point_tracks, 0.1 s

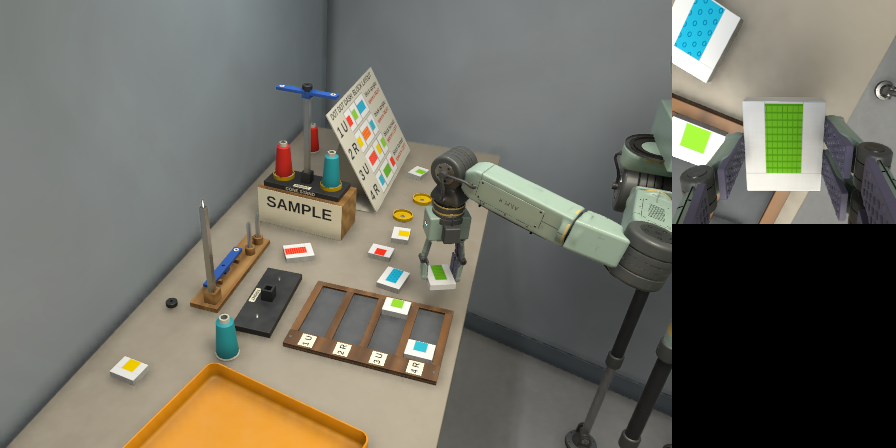R 221 98 1283, -2 84 54, 100 -4 9, 54. Base. Camera 859, 3 -84 -54
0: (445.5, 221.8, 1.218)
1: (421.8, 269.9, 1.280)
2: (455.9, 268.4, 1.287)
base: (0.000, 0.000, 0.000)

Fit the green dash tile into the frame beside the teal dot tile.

0: (440.5, 237.2, 1.180)
1: (417.9, 284.4, 1.247)
2: (449.6, 286.8, 1.242)
